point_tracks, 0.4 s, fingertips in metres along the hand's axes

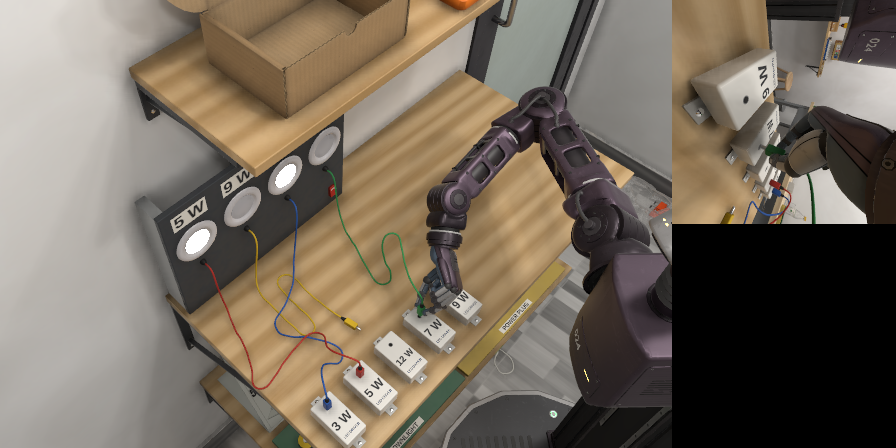R 162 153 1221, -63 75 20, 64 65 -41, 2, tips 15 29 104, 13 49 105, 6 38 53, -8 36 47, -18 35 43. Base. Camera 1132, 1 -59 -81
0: (466.7, 258.0, 1.196)
1: (418.8, 301.6, 1.225)
2: (427.0, 310.0, 1.216)
3 thumb: (0.015, 0.029, 0.104)
4 index: (0.013, 0.049, 0.105)
5 middle: (0.006, 0.038, 0.053)
6 ring: (-0.008, 0.036, 0.047)
7 little: (-0.018, 0.035, 0.043)
base: (0.000, 0.000, 0.000)

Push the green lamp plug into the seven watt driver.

0: (465.9, 258.9, 1.200)
1: (418.7, 303.1, 1.228)
2: (426.2, 310.6, 1.220)
3 thumb: (0.014, 0.038, 0.101)
4 index: (0.015, 0.039, 0.101)
7 little: (-0.018, 0.034, 0.043)
